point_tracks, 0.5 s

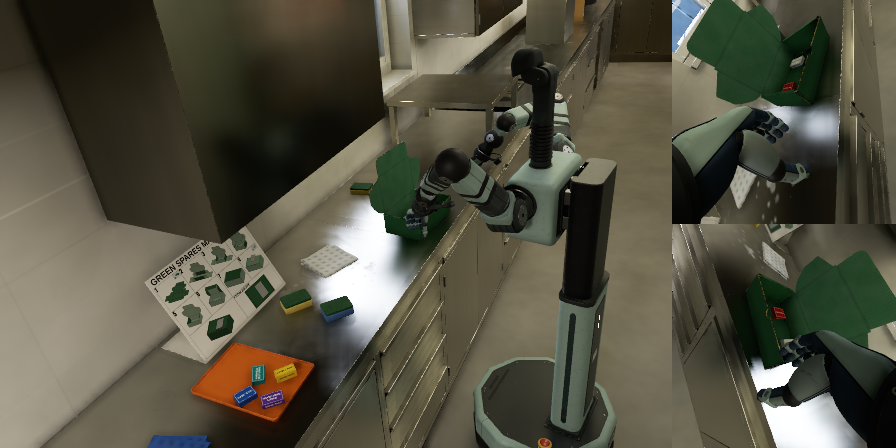R 513 -148 2079, 13 87 48, -99 9 10, 55, tips 12 6 104, 17 73 105, 3 73 105, -11 73 102. L 289 22 1843, 13 87 47, 29 42 -86, 55, tips 12 -6 105, 18 -73 105, 3 -73 105, -11 -73 102. Base. Camera 1975, -14 -87 -48
0: (467.1, 156.1, 2.021)
1: (477.4, 183.8, 2.075)
2: (457.7, 185.8, 2.083)
3: (0.012, 0.006, 0.104)
4: (0.017, 0.073, 0.105)
5: (0.003, 0.073, 0.105)
6: (-0.011, 0.073, 0.102)
10: (417.1, 198.3, 1.786)
11: (423.9, 234.2, 1.811)
12: (414.7, 224.8, 1.875)
13: (0.012, -0.006, 0.105)
14: (0.018, -0.073, 0.105)
15: (0.003, -0.073, 0.105)
16: (-0.011, -0.073, 0.102)
base: (0.000, 0.000, 0.000)

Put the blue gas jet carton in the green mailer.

0: (467.0, 156.2, 2.021)
1: (477.4, 183.9, 2.075)
2: (457.6, 185.9, 2.082)
5: (0.003, 0.074, 0.105)
6: (-0.011, 0.074, 0.102)
10: (417.0, 198.4, 1.786)
11: (423.9, 234.4, 1.811)
12: (414.6, 224.9, 1.875)
13: (0.013, -0.005, 0.105)
14: (0.017, -0.073, 0.105)
15: (0.003, -0.074, 0.105)
base: (0.002, 0.136, 0.120)
